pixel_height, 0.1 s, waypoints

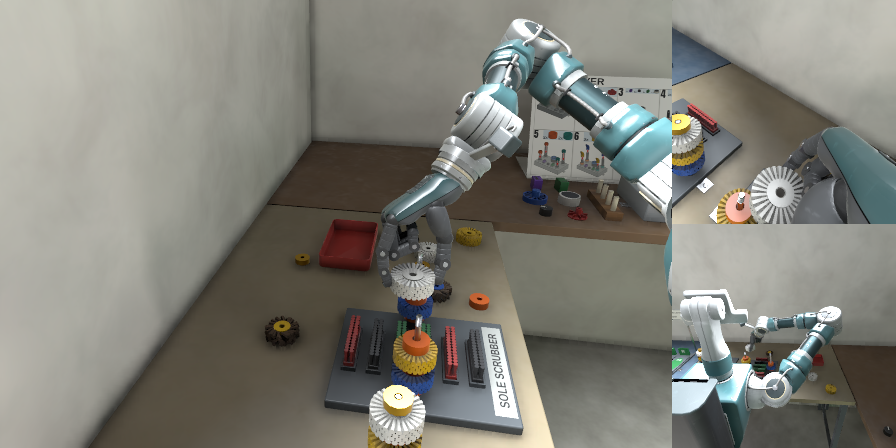R 105 345 530, 3 93 -36, -100 0 -9, 34, tips 15 15 124, 15 81 125, 6 46 63, -10 43 56, -22 42 50. Base. Camera 538, 0 45 89, 100 -1 0

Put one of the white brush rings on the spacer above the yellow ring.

R417287191500500500484t501514498i501487498m500499501r500500500l501499501 B500500500
